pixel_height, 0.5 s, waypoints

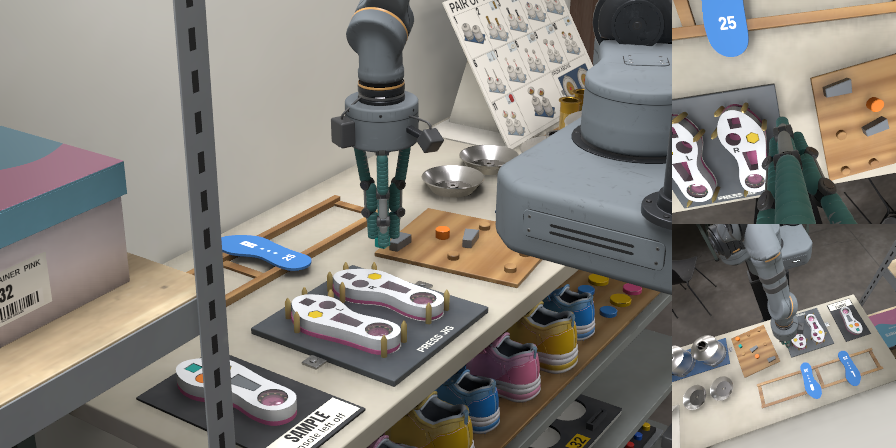R 55 664 1452, 1 100 0, 4 0 100, 19. Camera 740, -1 41 91, 100 2 0

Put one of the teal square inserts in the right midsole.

R348257060499504501497
